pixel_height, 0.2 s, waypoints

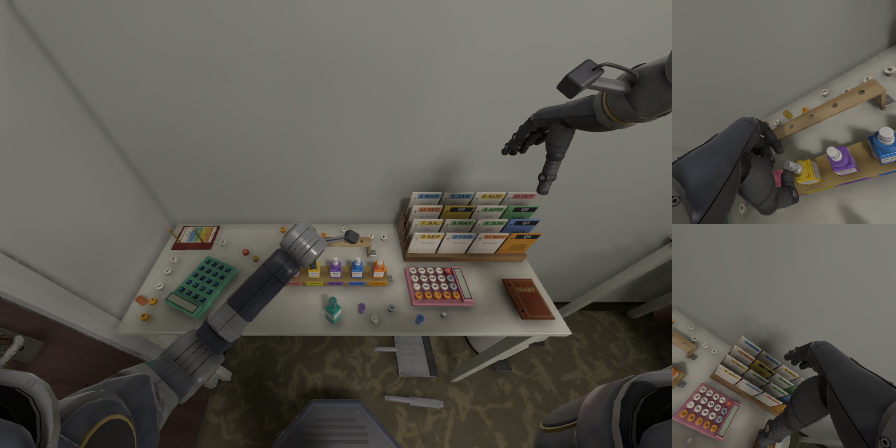R 341 260 371, 0 100 0, 0 0 100, 96, tips 15 -12 123, 21 106 124, 4 106 125, -13 107 122, -28 104 102. L -69 570 389, 0 100 0, 20 0 -98, 14, tips 17 -27 107, 17 -67 108, 6 -43 74, -10 -40 66, -22 -39 59. Base. Head 0 48. Camera 694, 0 74 67, 100 0 0

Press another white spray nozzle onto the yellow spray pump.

R524166434500500500500 L310258109499502501493t501495500i501505500m500500499r500501499l500500500 B500500500 E500500
